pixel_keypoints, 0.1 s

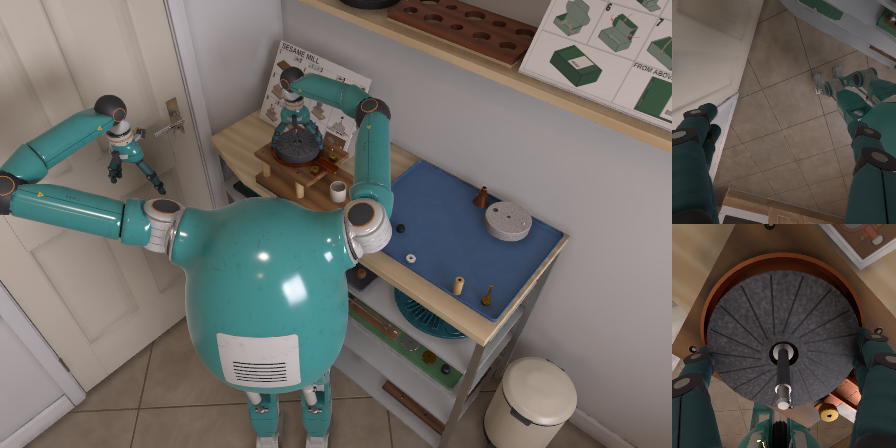R -123 -258 1683, 1 67 74, 100 -1 0, 126, tips 0 -76 144, 12 75 145, -12 74 146. L -538 -112 1426, 1 69 73, 93 26 -26, 126, tips 0 75 145, 12 -74 147, -12 -74 147. Base. Camera 1198, 0 -69 -73

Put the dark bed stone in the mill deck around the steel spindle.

R458333501440380501482379501t500526507i500479506m500482505 L290385500 B500500500
